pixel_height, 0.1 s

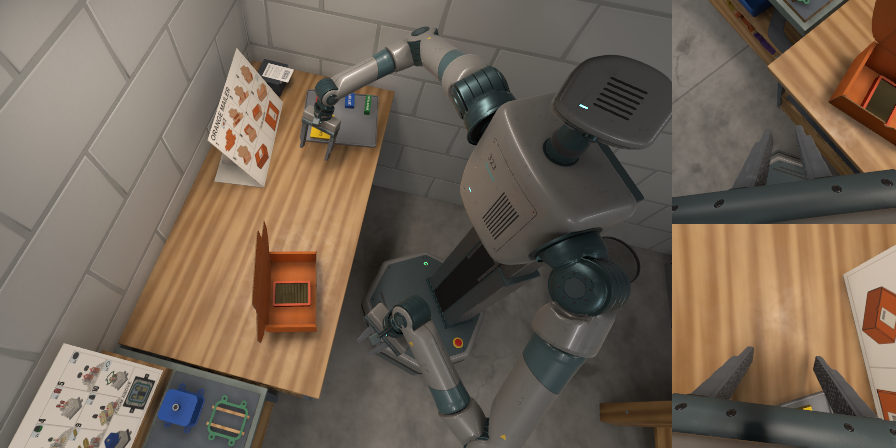R -30 1246 896, -16 97 -20, -88 -5 47, 96. L 136 1172 177, -30 94 -13, -67 -11 74, 36. Base. Camera 1329, 4 90 43, 100 -4 0

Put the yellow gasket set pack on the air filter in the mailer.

R317133075506480496500 L366344157 B500500500
